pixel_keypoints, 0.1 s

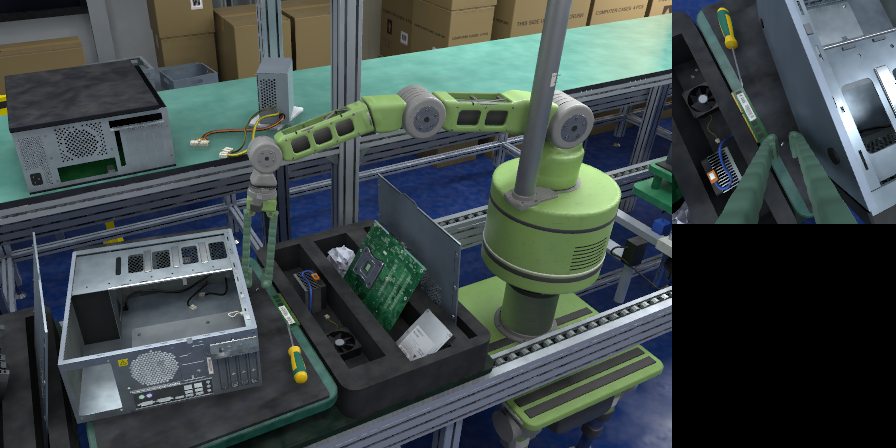R -198 137 1541, -10 94 34, -99 -6 -13, 22. Camera 1846, 0 -85 -53

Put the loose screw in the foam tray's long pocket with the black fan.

R424515497431579504411579499
